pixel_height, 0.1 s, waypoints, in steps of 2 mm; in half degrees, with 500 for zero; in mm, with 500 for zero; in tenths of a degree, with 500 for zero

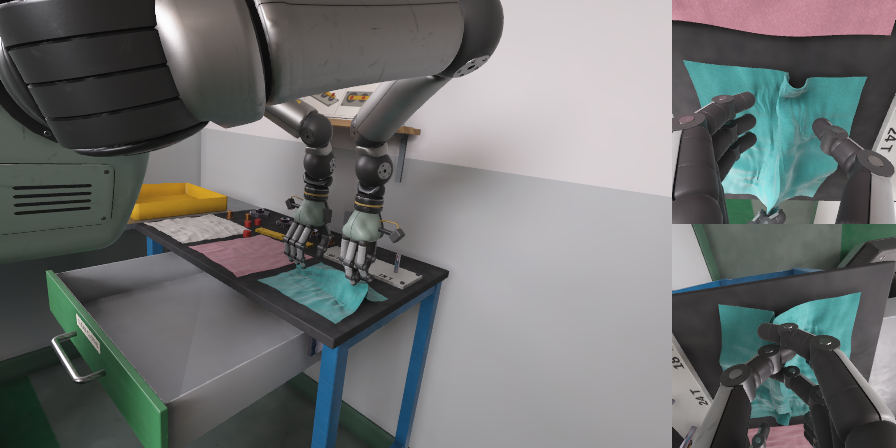R 81 295 701, -1 100 -2, -69 -2 -73, 0, tips 0 3 142, 23 -14 139, 0 13 150, -23 -13 140. L -34 306 821, -2 100 0, 69 1 72, 56, tips 0 38 145, 23 -36 146, 0 -36 146, -23 -36 146. Base. Camera 1153, 3 25 97, 99 -11 0

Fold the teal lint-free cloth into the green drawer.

R357275429t500518486i500500500m500474489r500500500 L308260417501500499501t500500500i500500500m500499501r500500500 B500500500
